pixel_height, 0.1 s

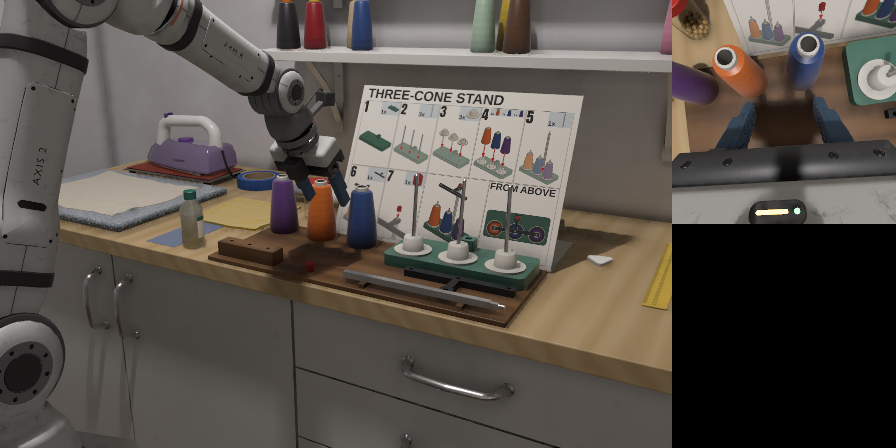R -22 305 1110, 31 85 43, 82 -1 -58, 63. Camera 421, 0 31 95, 100 1 0

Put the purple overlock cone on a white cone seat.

R304182128498490501500
